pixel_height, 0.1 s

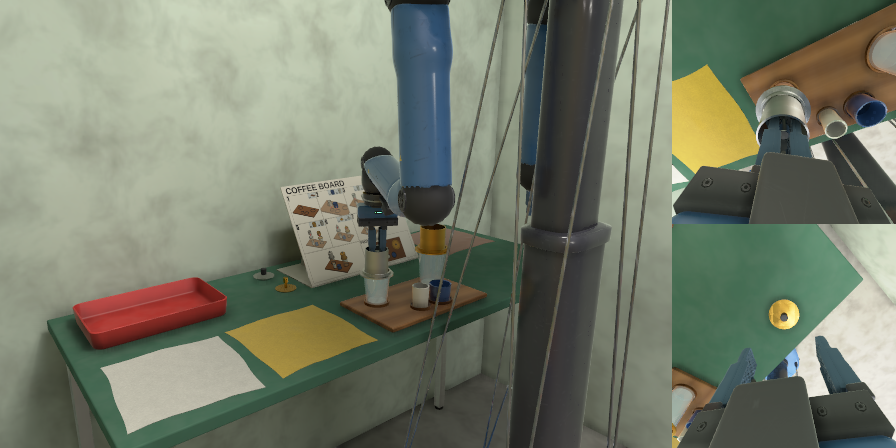R 616 375 1545, 0 100 0, 100 0 -5, 76. L 97 405 1253, 0 100 -1, 100 0 4, 13. Base. Camera 552, 0 26 97, 100 1 0

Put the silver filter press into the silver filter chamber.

L376254142500500500496 B500500500
